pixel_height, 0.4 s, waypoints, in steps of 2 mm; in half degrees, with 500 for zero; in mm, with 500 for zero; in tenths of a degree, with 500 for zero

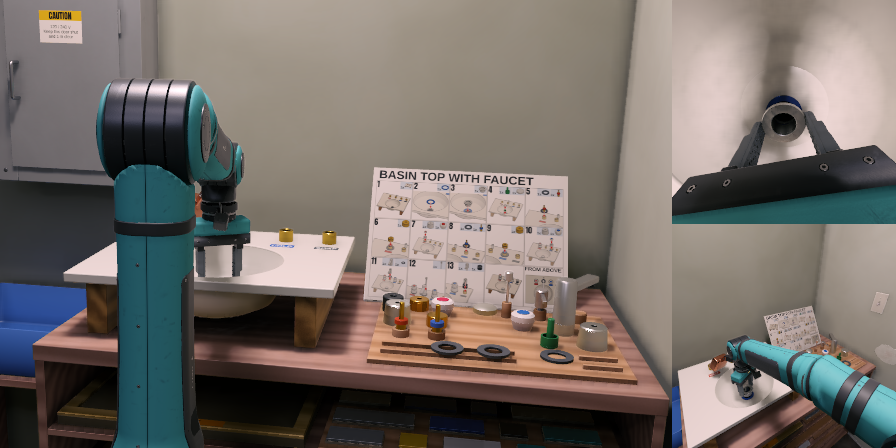R -212 430 1452, 0 100 0, -92 0 -40, 57. Base. Camera 1328, 1 21 98, 100 -3 0

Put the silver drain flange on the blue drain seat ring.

R218285443500500500490 B500500500
